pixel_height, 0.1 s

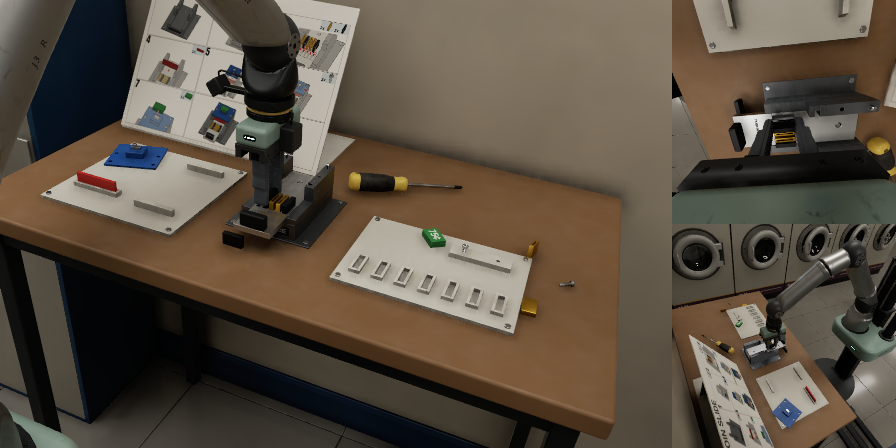R -67 454 824, 0 100 0, 38 0 92, 31. Camera 513, 4 52 85, 100 -7 0

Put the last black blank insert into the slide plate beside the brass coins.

R266192055500500500469
